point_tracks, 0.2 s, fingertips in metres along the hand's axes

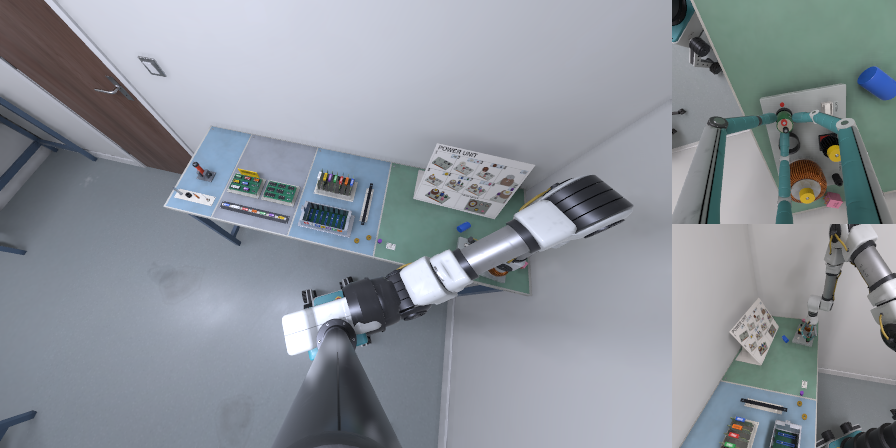R 604 161 1024, 3 34 94, 88 -46 14, 25, tips 0 -19 199, 17 11 199, -14 10 199. Base. Camera 1926, -1 -36 -93
0: (482.7, 252.3, 0.912)
1: (463.2, 260.5, 1.021)
2: (471.0, 255.7, 1.028)
3 thumb: (0.000, -0.019, 0.199)
4 index: (0.017, 0.011, 0.199)
5 middle: (-0.014, 0.010, 0.199)
base: (0.000, 0.000, 0.000)

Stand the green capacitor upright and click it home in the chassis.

0: (482.6, 252.3, 0.912)
1: (462.3, 261.0, 1.020)
2: (471.9, 255.2, 1.028)
3 thumb: (0.000, -0.024, 0.199)
4 index: (0.021, 0.013, 0.199)
5 middle: (-0.020, 0.012, 0.199)
